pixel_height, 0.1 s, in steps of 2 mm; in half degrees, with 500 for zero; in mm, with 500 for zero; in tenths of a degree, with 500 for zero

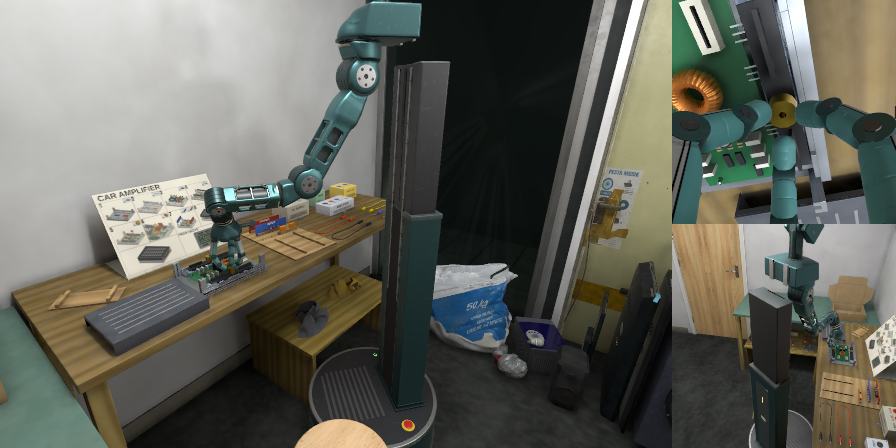R -345 519 1013, 0 100 -1, 11 -1 -99, 22, tips 0 -20 153, 16 9 152, -17 10 153. Base. Camera 1422, 0 35 94, 100 0 0

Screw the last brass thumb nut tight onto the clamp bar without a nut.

R230262452500442500512t500496500i508505500m497502500 B500500500
